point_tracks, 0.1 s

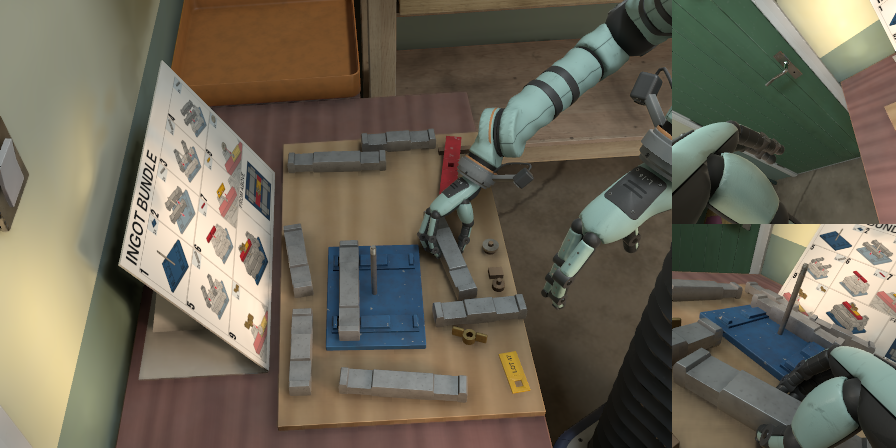R 181 40 1216, 8 93 36, -97 15 -18, 24, tips 13 22 104, 17 59 105, 3 59 105. L 239 40 705, 6 67 74, 84 -43 33, 81, tips 13 10 103, 18 -89 104, 3 -90 105. Base. Camera 962, -5 -67 -74
0: (446.6, 176.5, 1.172)
1: (461.3, 245.7, 1.220)
2: (435.1, 249.9, 1.212)
3: (0.013, 0.022, 0.104)
4: (0.017, 0.059, 0.105)
5: (0.003, 0.059, 0.105)
10: (620.7, 173.1, 0.617)
11: (631.0, 242.7, 0.721)
12: (551.9, 291.3, 0.688)
13: (0.013, 0.010, 0.103)
14: (0.018, -0.089, 0.104)
15: (0.003, -0.090, 0.105)
base: (0.000, 0.000, 0.000)

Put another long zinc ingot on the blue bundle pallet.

0: (447.5, 171.6, 1.165)
1: (457.8, 242.1, 1.211)
2: (440.3, 244.9, 1.206)
3: (0.016, 0.051, 0.092)
4: (0.017, 0.038, 0.098)
5: (0.004, 0.049, 0.102)
10: (620.6, 173.2, 0.617)
11: (630.9, 242.7, 0.721)
12: (551.8, 291.4, 0.689)
